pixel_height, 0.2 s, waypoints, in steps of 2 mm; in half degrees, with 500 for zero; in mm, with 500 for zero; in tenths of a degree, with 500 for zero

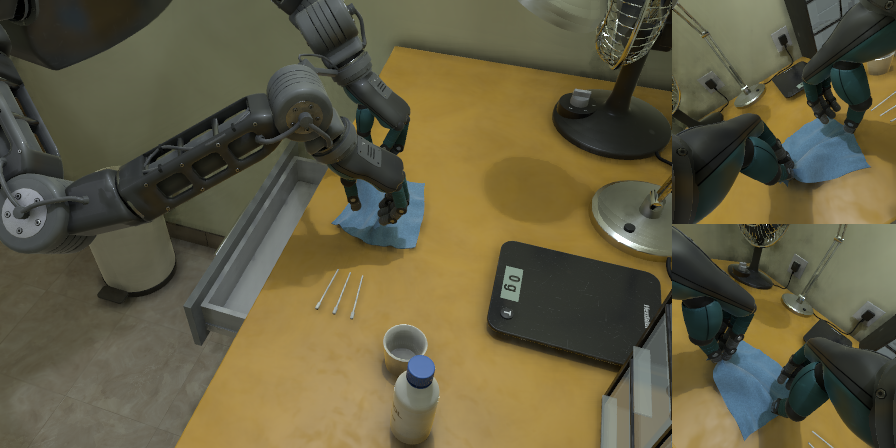R 50 601 637, -5 99 12, 100 6 -6, 24, tips 15 27 125, 21 66 126, 4 65 125, -12 67 122. L 64 603 744, -7 99 -9, -93 -3 35, 0, tips 15 -39 125, 22 -50 125, 3 -48 125, -13 -47 122. Base. Camera 1561, 0 71 70, 100 0 0

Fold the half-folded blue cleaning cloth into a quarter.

R361204478500500497505t500498500i500503499m500504500r500503500 L364164472498500494500t501484495i498509497m501503498r500500500
